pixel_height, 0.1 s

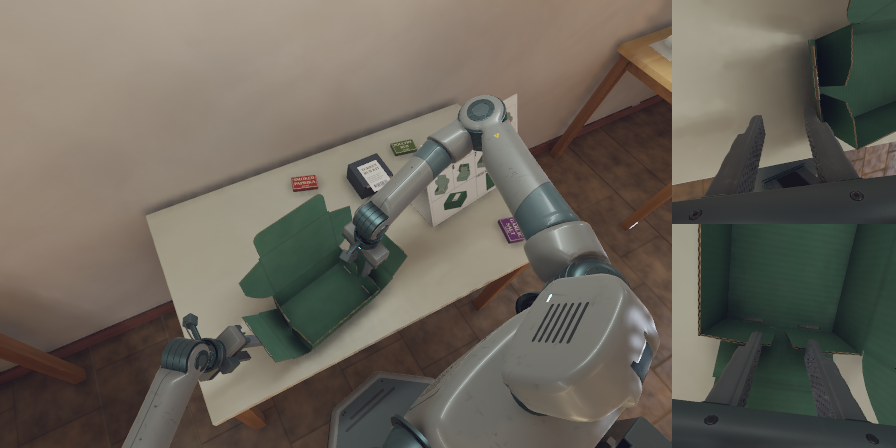R 111 1056 503, -2 100 3, -65 -3 76, 47. L -169 1046 260, 35 89 30, 68 -46 57, 44. Base. Camera 1149, 4 85 52, 100 -4 0

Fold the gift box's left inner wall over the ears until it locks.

R358268082497500498490 L260342098509500490505 B500500500
